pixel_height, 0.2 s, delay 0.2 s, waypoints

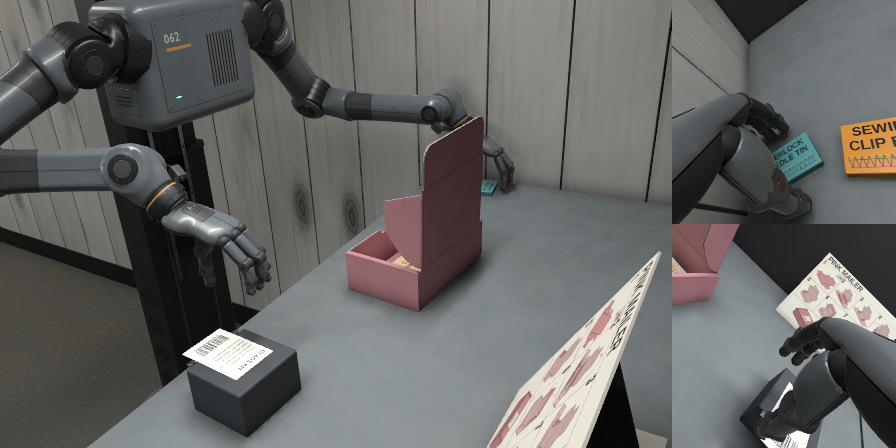R -194 469 829, 15 99 -5, 92 -15 -36, 78, tips 17 -1 124, 28 94 125, 6 94 125, -17 94 121. L 322 605 1452, -1 100 -8, -91 2 42, 77, tips 17 0 123, 28 -93 125, 6 -93 125, -17 -94 121. Base. Camera 627, -4 43 90, 100 8 0

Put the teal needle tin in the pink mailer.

R234276158501500500501t500500500i500500500m500500500r500500500 L484185012500499500500t500500500i500500500m500499500r500500500 B500500500
